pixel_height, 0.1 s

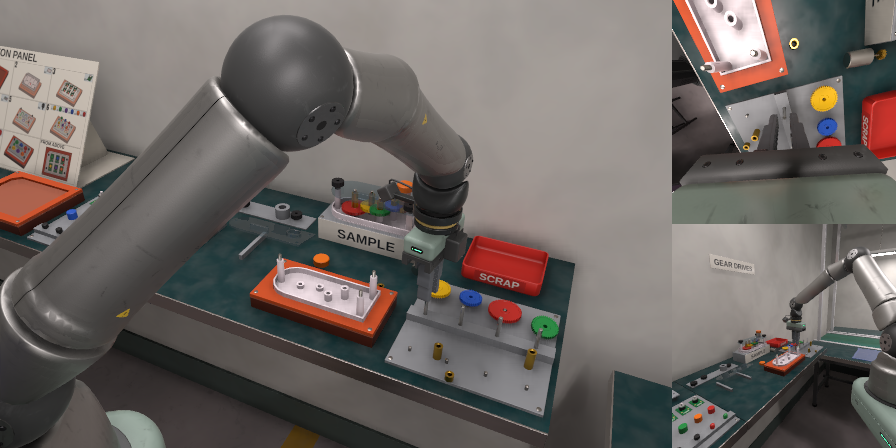R 148 534 651, 0 100 0, 58 0 82, 16. Base. Camera 601, 0 54 84, 100 0 0

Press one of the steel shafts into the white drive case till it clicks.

R426294053500500500500 B500500500
